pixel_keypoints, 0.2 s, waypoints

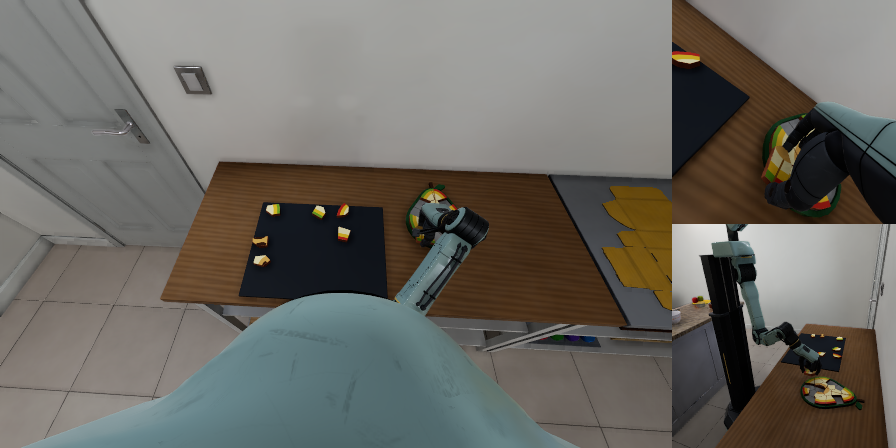R 281 29 847, -1 55 83, 8 -83 55, 34, tips 19 20 149, 19 93 150, 8 54 76, -13 52 68. Base. Camera 1632, 0 -55 -83

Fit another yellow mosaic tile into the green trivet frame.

R617478517605519520602503509t500514498i501487498m500499501r500499500 B500500500
